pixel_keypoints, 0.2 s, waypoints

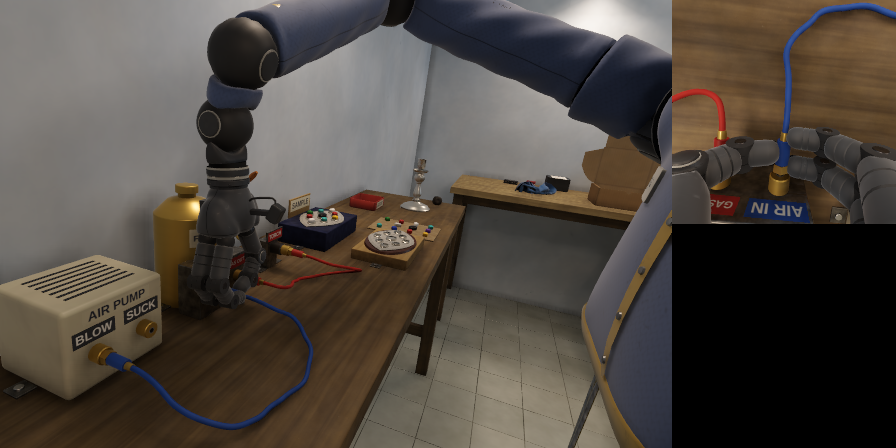R -157 116 622, -1 97 25, -34 23 -91, 5, tips 0 -15 157, 15 12 159, -15 13 159. Base. Camera 1136, 9 -96 -28

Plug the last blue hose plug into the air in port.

R389496507397602502390610510t500523485i500480488m500481489 B500500500
